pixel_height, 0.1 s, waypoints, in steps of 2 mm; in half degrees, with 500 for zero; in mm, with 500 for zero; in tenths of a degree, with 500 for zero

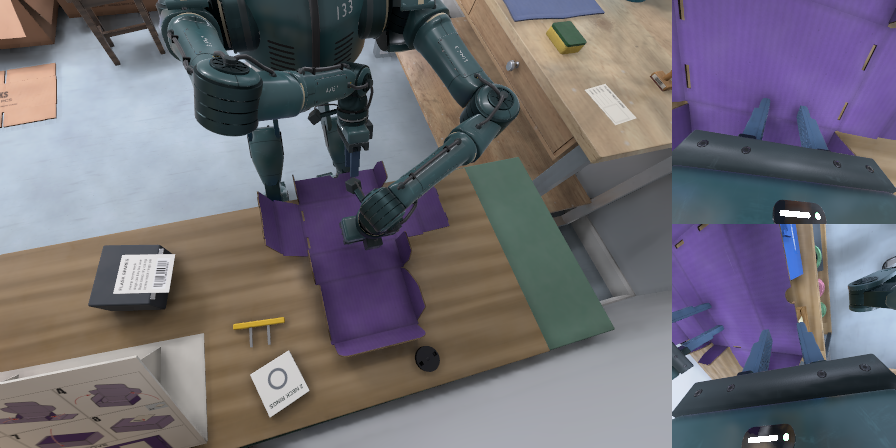R 90 652 428, 9 91 -41, -20 42 89, 36. L 110 675 250, -3 99 12, 97 0 23, 39. Base. Camera 1463, 7 92 38, 100 -8 0

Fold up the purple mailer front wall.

R350170397500499500500 L359237389501500500501 B500500500
